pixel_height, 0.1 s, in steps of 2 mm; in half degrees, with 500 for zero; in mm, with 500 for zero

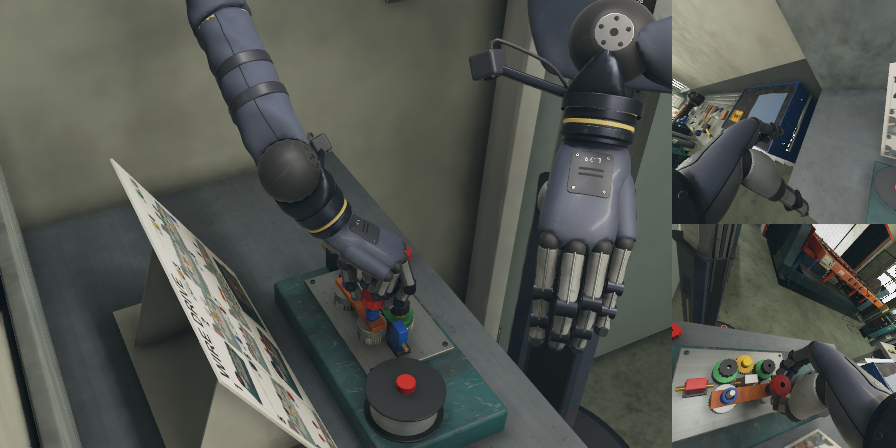R 52 734 779, -1 100 1, 99 1 -16, 26, tips 15 26 124, 24 66 125, 6 67 125, -10 42 56, -22 42 51. L 194 500 539, 0 100 0, 26 0 97, 96, tips 15 12 123, 21 -106 124, 4 -106 125, -13 -107 122, -28 -104 102. Camera 1739, 0 62 78, 100 0 0

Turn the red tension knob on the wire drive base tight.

R373293503499521499485t502519494i498490497m500491497r499500500l500500500 L548288619
